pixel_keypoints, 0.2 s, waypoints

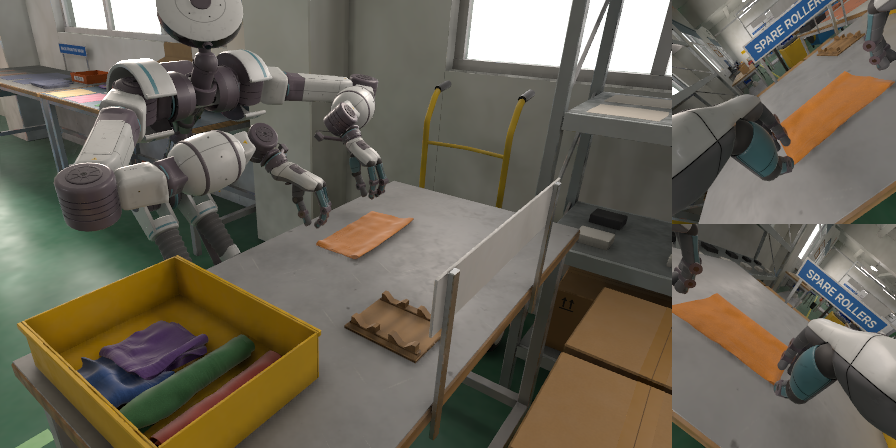R -61 -13 1324, 15 94 32, 86 3 -51, 21, tips 21 37 154, 30 78 155, 6 79 154. L 102 -100 1514, 12 95 30, -66 -15 74, 20, tips 21 -38 153, 30 -78 155, 6 -78 154. Base. Camera 1465, 1 -91 -42

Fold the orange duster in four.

R478410475473474481489476485t500499499i500500500 L535379476531433488540439481t501501500i500500500 B500500500
